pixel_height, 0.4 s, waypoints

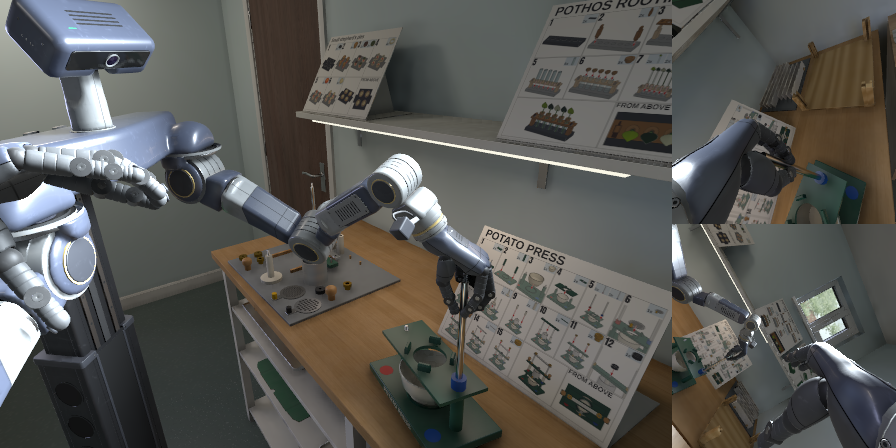R -196 136 309, 70 71 11, 49 -58 65, 96, tips 15 -12 123, 21 106 124, 4 106 125, -13 107 122, -28 104 102. L 184 391 592, -1 100 1, -95 -1 30, 5, tips 17 -38 124, 23 -53 124, 6 -62 125, -9 -40 60, -22 -40 54. Base. Camera 675, -2 37 93, 100 6 0

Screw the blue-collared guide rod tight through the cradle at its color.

R105252539500501501500 L462306285500415499495t499490497i499504499m500507498r499500501l501500501 B500500500
